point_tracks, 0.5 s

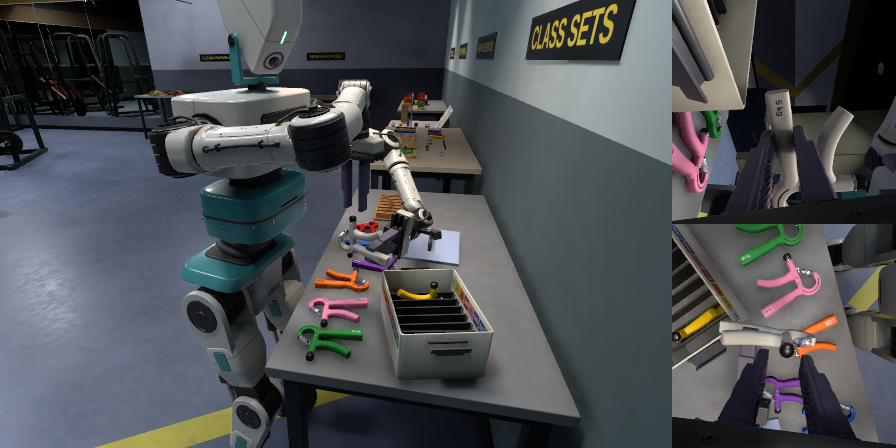R 48 -49 927, 2 91 40, -77 -25 59, 34. L 90 74 946, -63 32 -70, 7 -88 -46, 21. Base. Camera 606, -1 -92 -40
0: (354.5, 155.5, 0.878)
1: (363.1, 205.6, 0.911)
2: (345.6, 200.9, 0.943)
10: (395.1, 236.0, 1.030)
11: (371.4, 245.3, 0.936)
12: (369.6, 259.1, 0.955)
base: (0.000, 0.000, 0.000)

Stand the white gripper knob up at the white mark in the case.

0: (352.3, 165.1, 0.888)
1: (361.5, 214.2, 0.920)
2: (344.3, 209.5, 0.952)
10: (395.1, 235.9, 1.030)
11: (370.9, 248.7, 0.941)
12: (370.1, 255.5, 0.950)
